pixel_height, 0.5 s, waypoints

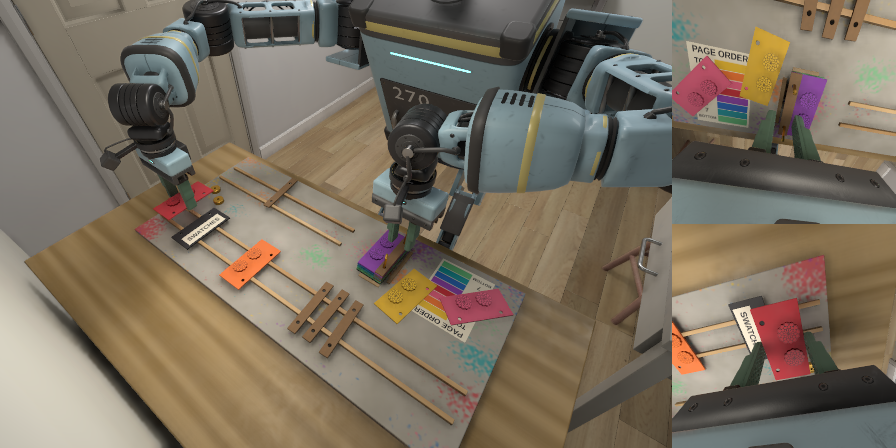R -338 480 552, -1 100 0, -79 0 61, 54. L 111 467 414, 0 100 -1, -77 1 64, 24. Base. Camera 561, -1 72 70, 100 2 0

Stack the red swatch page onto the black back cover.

R237196115500500500495 L467265096500560500545 B500500500
